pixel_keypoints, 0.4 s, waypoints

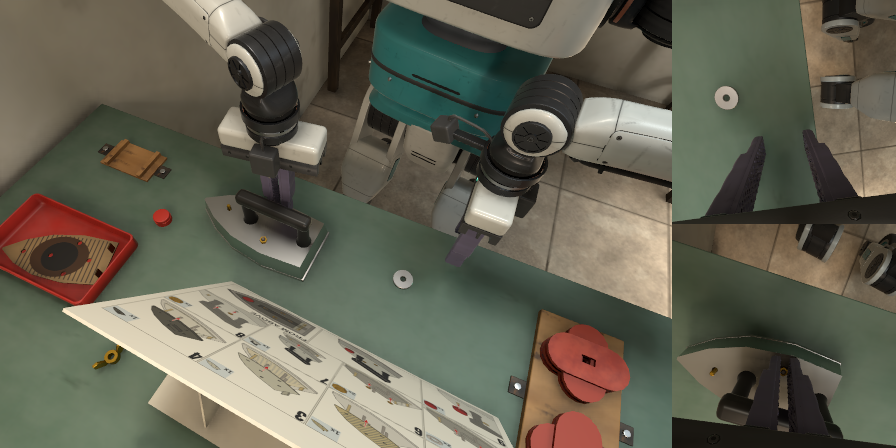R -87 -29 628, -5 55 83, 97 24 -10, 9. L 189 29 606, -4 52 85, 41 -77 49, 46. Base. Camera 580, 4 -52 -86

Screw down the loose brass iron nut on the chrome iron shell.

R443397497439460509455487488 L652460502627502501617553500 B500500500
